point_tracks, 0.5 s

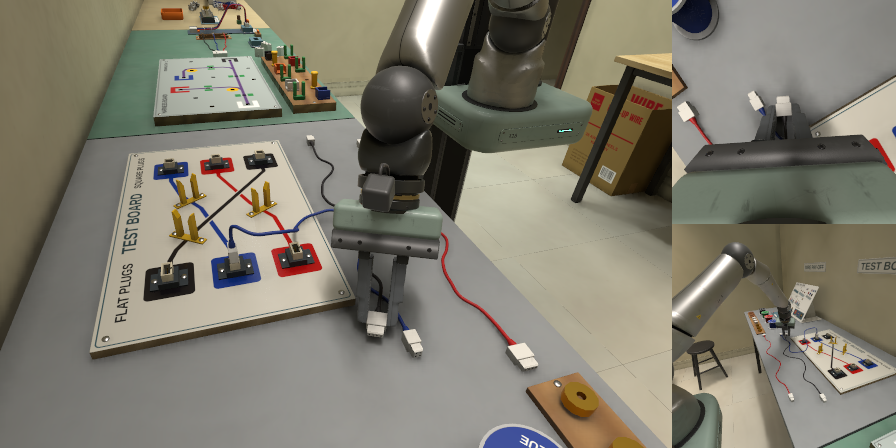R 47 98 468, -7 98 20, -98 -10 15, 22. Camera 1172, 4 -82 -57
0: (387.5, 205.2, 0.444)
1: (395.5, 312.8, 0.465)
2: (358.7, 307.9, 0.471)

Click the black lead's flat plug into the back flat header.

0: (349.5, 171.5, 0.442)
1: (376.7, 268.2, 0.487)
2: (353.0, 257.1, 0.515)
